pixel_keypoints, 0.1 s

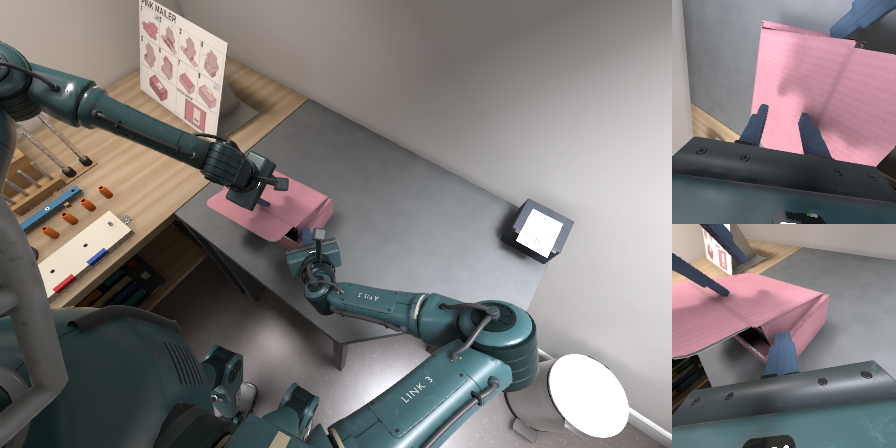R -70 23 774, -24 -52 82, 96 -25 12, 0. L -156 -75 763, 21 15 97, -46 89 -4, 44. Base. Camera 1594, 0 -50 -87

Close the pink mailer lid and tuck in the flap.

R478562517466520519473518519 L406416471425456475437425475 B500500500
